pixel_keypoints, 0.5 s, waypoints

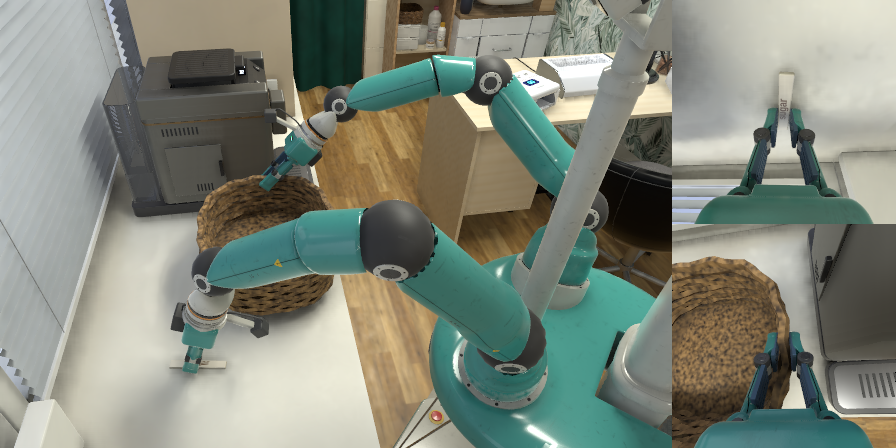R -150 -96 1091, -69 63 35, -14 -59 79, 13. L -251 236 869, -33 72 61, 0 65 -76, 15. Camera 767, 1 -76 -65

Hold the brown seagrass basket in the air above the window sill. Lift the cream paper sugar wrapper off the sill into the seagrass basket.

R459349487422409493423402484 L368639501356707508358693495
